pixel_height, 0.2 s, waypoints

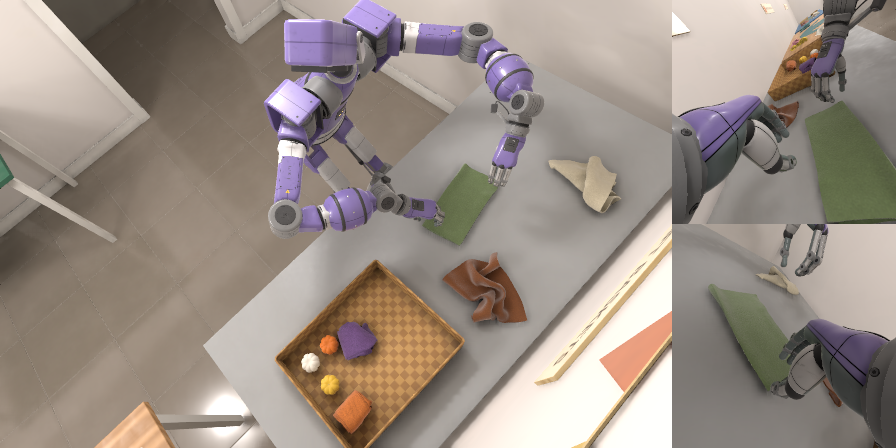R 58 1248 588, 12 99 0, 99 -12 -4, 38, tips 15 20 124, 21 74 125, 4 74 125, -13 74 122. L 270 1156 668, -10 98 -18, 41 20 89, 31, tips 15 -24 124, 21 -70 125, 4 -70 125, -12 -70 122. Base. Camera 1311, -17 89 42, 98 19 0

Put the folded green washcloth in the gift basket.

R424215061500492498501t500500500i500500500m500500500r500500500 L494175161495514501501t500500500m500500500r500500500 B500501500
